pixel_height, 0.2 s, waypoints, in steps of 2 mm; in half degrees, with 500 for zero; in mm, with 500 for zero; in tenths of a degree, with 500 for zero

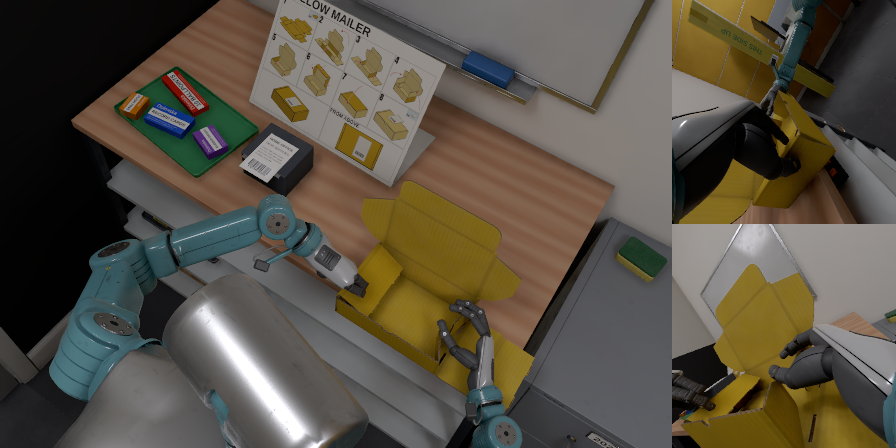R 256 1170 553, -73 10 67, 63 -27 73, 32, tips 25 47 122, 21 84 125, 9 102 124. L 82 1166 628, 38 92 11, -75 23 62, 15, tips 14 -25 124, 15 -67 126, 6 -43 73. Base. Camera 1991, 4 83 55, 100 -4 0

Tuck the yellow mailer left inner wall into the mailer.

R442326407497500503499t499500500i500500500m494498500 L351288409504495514485t501495499i501507499m500500498
